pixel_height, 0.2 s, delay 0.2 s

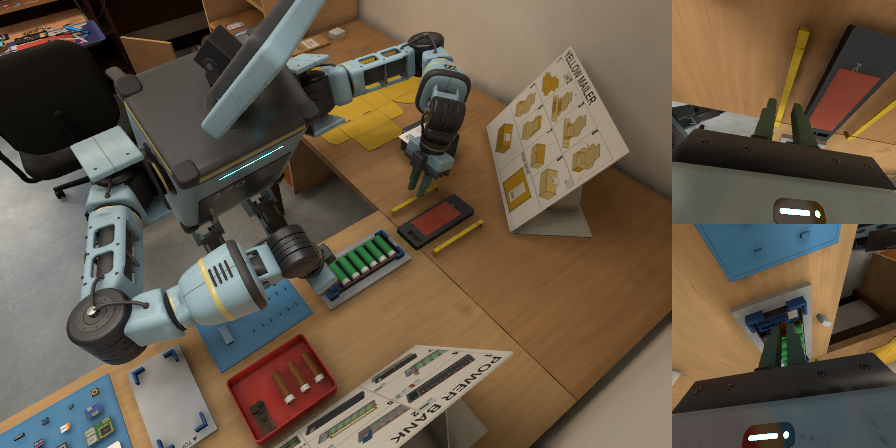R -51 747 486, 21 91 37, -57 -19 80, 9. L 177 749 738, -21 97 -13, 57 1 -82, 22. Base. Camera 802, -3 77 64, 100 4 0

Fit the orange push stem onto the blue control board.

R325277046496500501497
